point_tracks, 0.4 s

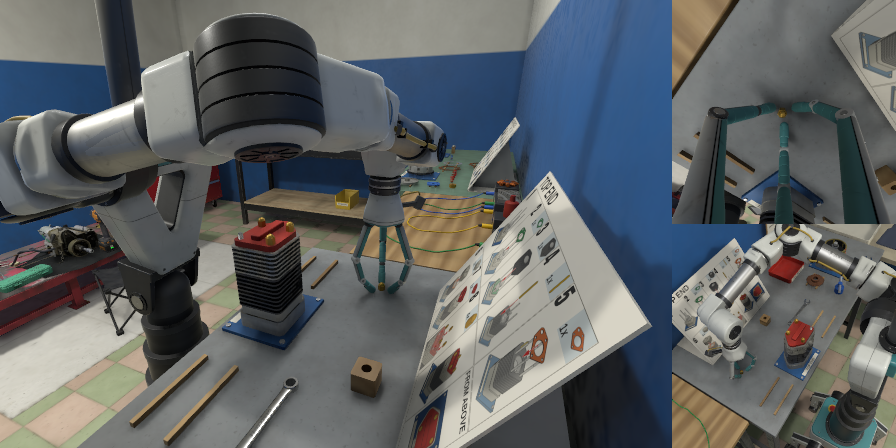R 96 128 714, 2 93 36, -14 36 -92, 29, tips 0 -21 199, 18 10 200, -18 11 200. Camera 392, -2 -93 -36
0: (382.3, 231.2, 0.671)
1: (380.8, 278.2, 0.737)
2: (380.5, 290.3, 0.692)
3: (0.000, -0.021, 0.199)
4: (0.018, 0.010, 0.200)
5: (-0.018, 0.011, 0.200)

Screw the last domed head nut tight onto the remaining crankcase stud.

0: (382.0, 230.8, 0.674)
1: (380.6, 278.5, 0.736)
2: (380.3, 288.6, 0.699)
3: (0.000, -0.016, 0.199)
4: (0.013, 0.007, 0.200)
5: (-0.013, 0.008, 0.200)
